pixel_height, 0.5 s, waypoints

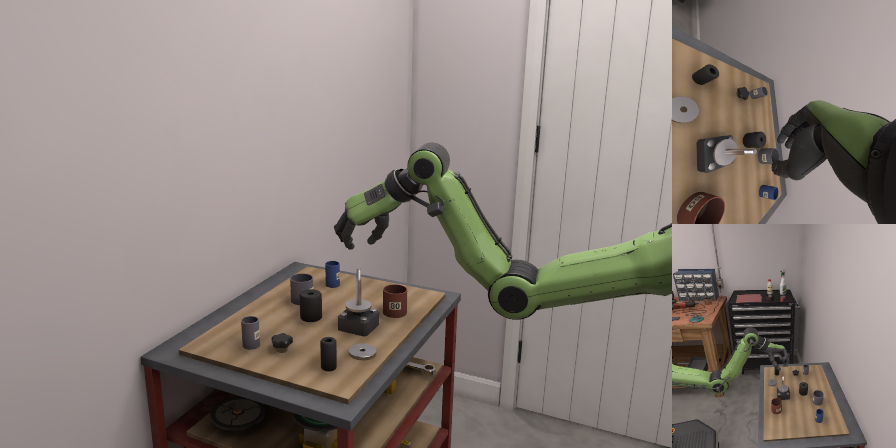R 45 439 1244, -12 84 53, -98 0 -21, 28, tips 15 25 124, 23 68 125, 6 69 125, -10 40 66. Base. Camera 647, 0 31 95, 100 1 0

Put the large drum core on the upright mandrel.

R313279111500496500533t500483500i500516500m500516500r500500500 B500500500
